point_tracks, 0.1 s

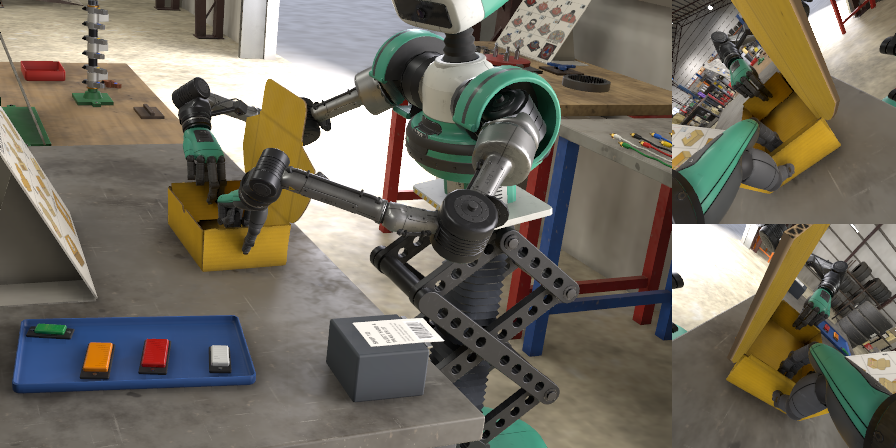R -252 -57 1954, -3 98 21, 39 20 -90, 19, tips 15 32 123, 24 66 125, 7 66 125, -10 41 62, -21 40 56. L -165 36 1755, -18 88 45, 35 48 -80, 3, tips 15 -37 124, 19 -55 124, 5 -55 125, -11 -44 55, -22 -42 51. Base. Camera 688, 9 -94 -34
0: (210.9, 135.4, 1.929)
1: (207.7, 192.9, 1.971)
2: (213.1, 196.3, 1.936)
3: (0.015, 0.032, 0.123)
4: (0.024, 0.066, 0.125)
5: (0.007, 0.066, 0.125)
6: (-0.010, 0.041, 0.062)
7: (-0.021, 0.040, 0.056)
10: (253.0, 183.8, 1.701)
11: (245.6, 246.2, 1.745)
12: (242.1, 239.8, 1.764)
13: (0.015, -0.037, 0.124)
14: (0.019, -0.055, 0.124)
15: (0.005, -0.055, 0.125)
16: (-0.011, -0.044, 0.055)
17: (-0.022, -0.042, 0.051)
base: (0.000, 0.000, 0.000)

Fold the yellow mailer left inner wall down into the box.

0: (209.6, 134.6, 1.927)
1: (206.4, 192.0, 1.971)
2: (212.3, 195.8, 1.933)
3: (0.015, 0.029, 0.123)
4: (0.024, 0.068, 0.125)
5: (0.007, 0.068, 0.125)
6: (-0.010, 0.041, 0.063)
7: (-0.021, 0.039, 0.057)
10: (251.8, 196.8, 1.706)
11: (247.2, 258.4, 1.753)
12: (244.0, 252.9, 1.769)
13: (0.020, -0.074, 0.104)
14: (0.020, -0.039, 0.117)
15: (0.005, -0.037, 0.114)
16: (-0.011, -0.043, 0.056)
17: (-0.021, -0.042, 0.051)
